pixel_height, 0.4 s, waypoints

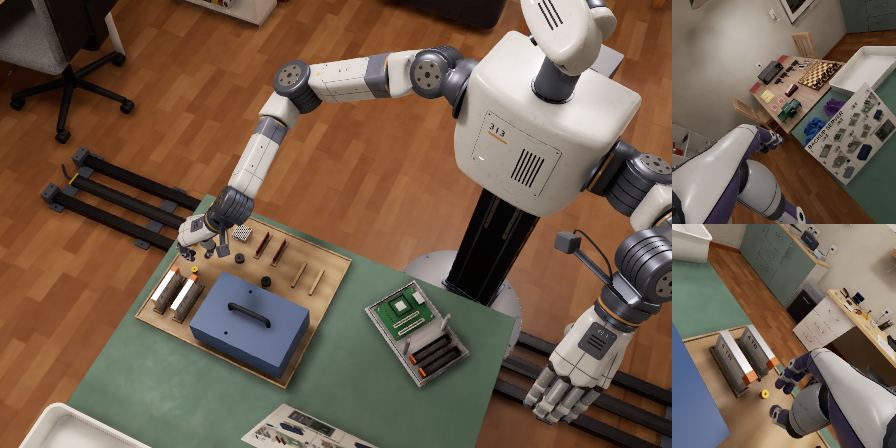R -301 1382 734, 0 100 -2, -100 0 -1, 21, tips 15 29 124, 23 65 125, 7 65 125, -10 40 66, -21 39 60. L 336 884 285, 0 100 0, 62 0 79, 96, tips 15 12 123, 21 -106 124, 4 -106 125, -13 -107 122, -28 -104 102. Base. Camera 1487, 2 86 51, 100 -3 0

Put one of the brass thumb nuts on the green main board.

R193261061502520500501t500500500m500500500r500500499l500500500 L552371603 B500500500
